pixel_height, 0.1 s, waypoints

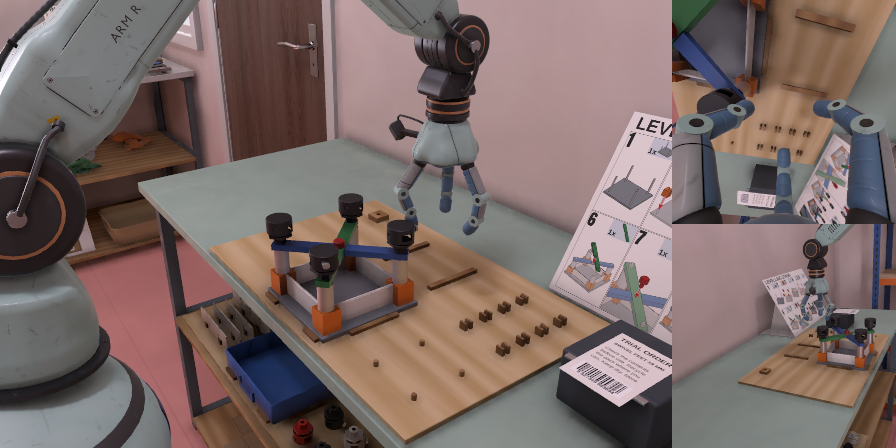R 146 377 823, -1 100 0, 97 0 25, 76, tips 0 -46 146, 39 23 147, -40 23 147. Base. Camera 517, -1 42 91, 100 3 0

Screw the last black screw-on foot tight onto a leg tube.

R448227140500500499499t500503500i500500500m499501501 B500500500
